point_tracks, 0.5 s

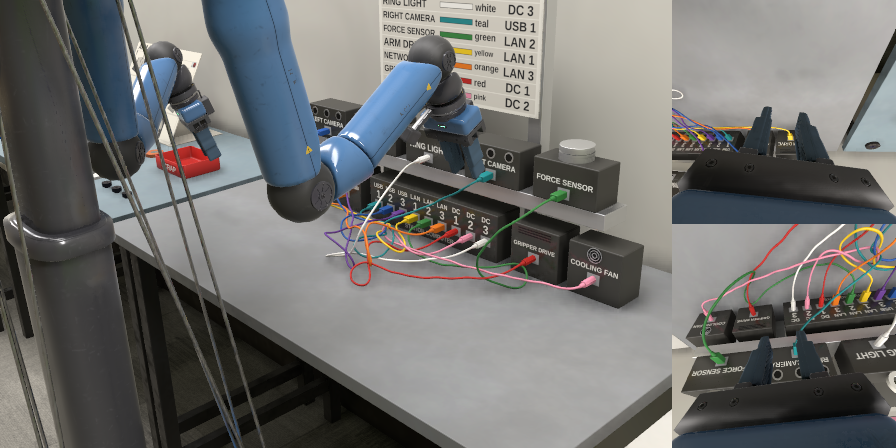R 231 -102 1369, 35 72 59, -69 -23 69, 34. L -276 -161 1705, 36 80 48, -40 -33 85, 34. Base. Camera 654, -5 -93 -38
0: (447.8, 110.2, 1.298)
1: (478.2, 168.0, 1.350)
2: (453.7, 162.6, 1.387)
10: (185.1, 102.4, 1.648)
11: (206.6, 147.1, 1.728)
12: (213.0, 153.2, 1.682)
base: (0.000, 0.000, 0.000)

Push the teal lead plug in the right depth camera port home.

0: (448.8, 149.9, 1.185)
1: (478.0, 212.4, 1.241)
2: (448.6, 207.0, 1.273)
10: (185.4, 102.2, 1.648)
11: (206.9, 146.9, 1.728)
12: (213.3, 153.0, 1.682)
